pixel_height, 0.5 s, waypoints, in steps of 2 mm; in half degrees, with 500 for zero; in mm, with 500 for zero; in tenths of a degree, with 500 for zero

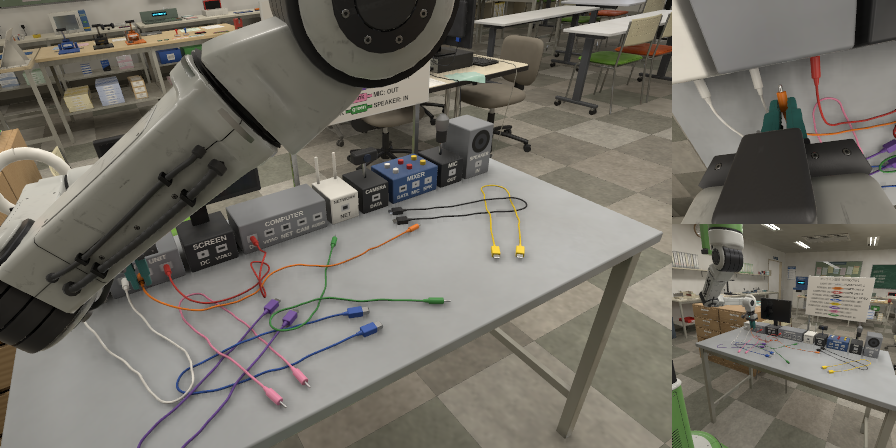R -418 501 646, -10 98 19, 88 0 47, 12. Base. Camera 1371, -4 53 85, 100 7 0

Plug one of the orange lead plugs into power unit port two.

R143282424500500501488 B500500500
